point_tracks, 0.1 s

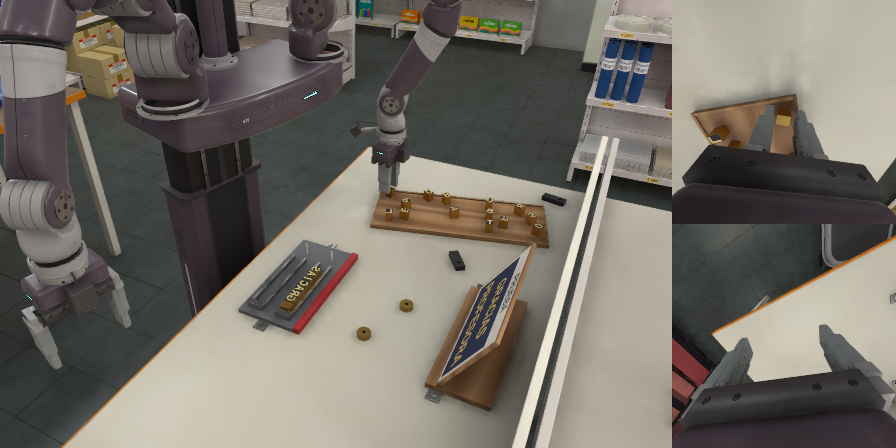R -351 159 798, 2 82 57, 68 -43 59, 94. L 130 -99 1397, 1 82 57, 56 -48 68, 29. Base. Camera 751, -2 -82 -57
0: (62.7, 269.9, 0.729)
1: (48.0, 357.9, 0.764)
2: (123.9, 314.1, 0.831)
10: (389.8, 139.5, 1.328)
11: (392.2, 179.1, 1.413)
12: (382.5, 187.5, 1.380)
base: (0.000, 0.000, 0.000)

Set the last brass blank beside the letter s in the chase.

0: (62.6, 270.1, 0.729)
1: (47.9, 358.0, 0.764)
2: (123.9, 314.2, 0.831)
10: (389.7, 141.7, 1.332)
11: (392.1, 181.0, 1.417)
12: (382.5, 189.5, 1.384)
